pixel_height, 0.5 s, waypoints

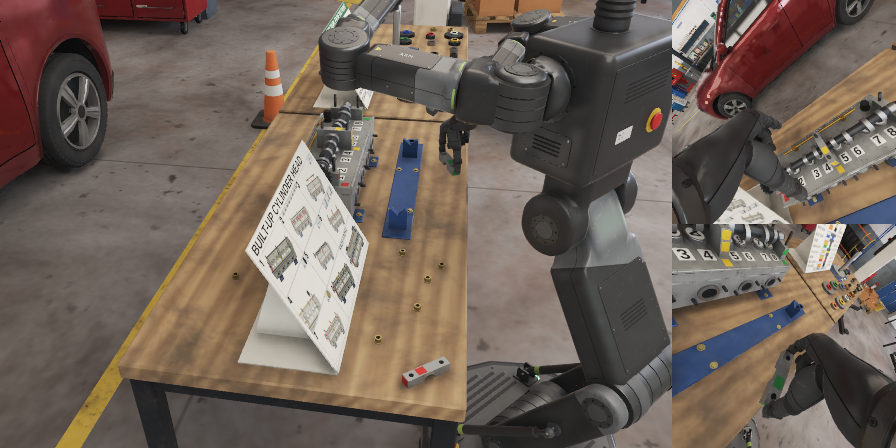R 275 727 1397, 1 100 -8, -22 9 97, 61, tips 16 -4 125, 15 98 126, 6 45 62, -10 42 56, -22 41 51. L 14 522 1470, 1 100 0, 98 -1 -19, 71, tips 15 12 123, 15 -104 124, 7 -44 74, -10 -40 66, -21 -39 60. Base. Camera 860, -1 55 84, 100 1 0

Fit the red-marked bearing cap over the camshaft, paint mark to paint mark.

R449159133500500500485t501528501i501476502m500500500r500500500l501499501 L344071338500500500499t500500500i501498500m500500500r500500500l500500499 B497491537
